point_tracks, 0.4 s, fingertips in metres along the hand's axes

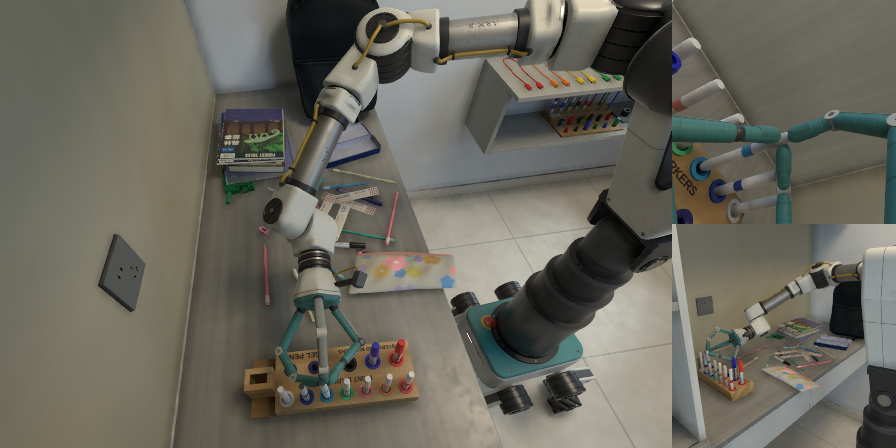R -17 261 506, 10 86 -50, -83 -21 -52, 9, tips 0 -10 167, 9 5 167, -11 6 167. Base. Camera 697, -3 -61 -79
0: (317.6, 318.3, 0.566)
1: (331.7, 398.8, 0.513)
2: (314.9, 400.0, 0.498)
3 thumb: (0.000, -0.010, 0.167)
4 index: (0.009, 0.005, 0.167)
5 middle: (-0.011, 0.006, 0.167)
base: (0.000, 0.000, 0.000)

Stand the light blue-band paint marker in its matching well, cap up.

0: (317.6, 319.7, 0.572)
1: (330.5, 399.5, 0.517)
2: (316.1, 400.4, 0.504)
3 thumb: (0.000, -0.009, 0.167)
5 middle: (-0.008, 0.004, 0.166)
